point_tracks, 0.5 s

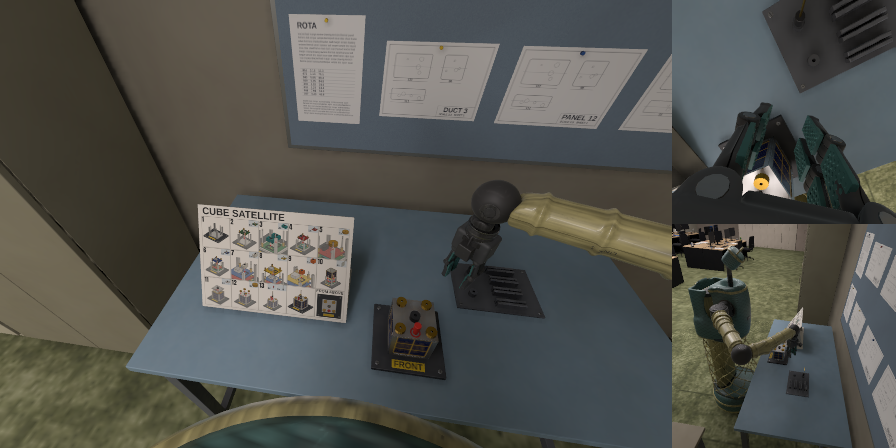R 314 125 719, -1 73 68, 62 54 -57, 40. Base. Camera 745, 0 -73 -68
0: (475.0, 239.6, 0.637)
1: (448.6, 264.9, 0.736)
2: (469.2, 280.0, 0.702)
base: (0.000, 0.000, 0.000)

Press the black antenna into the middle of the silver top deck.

0: (493.4, 219.3, 0.706)
1: (466.3, 245.9, 0.803)
2: (487.7, 256.7, 0.774)
